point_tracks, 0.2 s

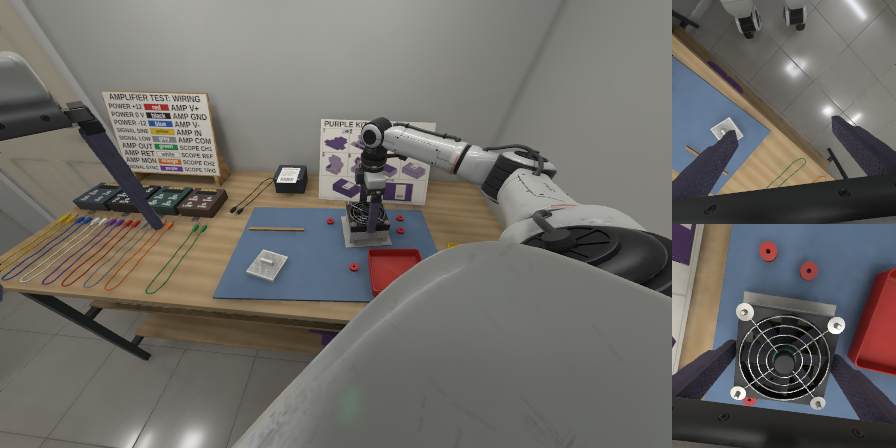R 99 -32 721, 0 74 68, 8 67 -73, 128. L -280 27 244, 0 73 68, -69 50 -53, 128. Base. Head -47 43. Camera 549, 0 -73 -68
0: (369.8, 181.0, 0.639)
1: (361.8, 199.5, 0.775)
2: (370.4, 229.2, 0.666)
10: (-50.1, 138.7, 0.163)
11: (-26.0, 292.1, 0.205)
12: (154.4, 215.1, 0.284)
base: (0.000, 0.000, 0.000)
head: (-0.812, 0.749)

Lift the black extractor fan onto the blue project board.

0: (369.8, 181.8, 0.641)
1: (361.8, 200.0, 0.777)
2: (370.3, 229.8, 0.668)
